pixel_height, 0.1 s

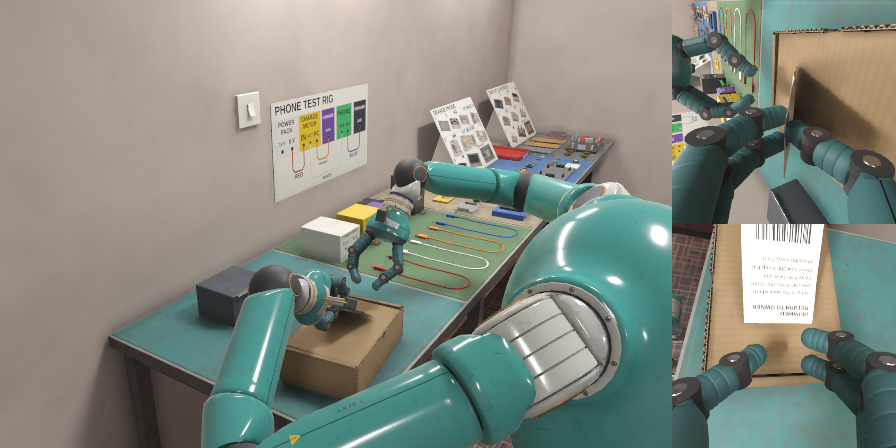R 59 503 1016, -40 77 -49, -88 -18 43, 26, tips 0 -22 145, 12 21 147, -12 21 147. L -1 490 898, 38 51 77, -22 86 -46, 0, tips 0 9 144, 12 -5 146, -12 -4 146. Base. Camera 630, 0 35 93, 100 1 0

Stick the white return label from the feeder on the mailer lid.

R361286121500500500501t500500500i500500500m500500500 L335310125495500502500t500493497i500506497m500506497 B500500500
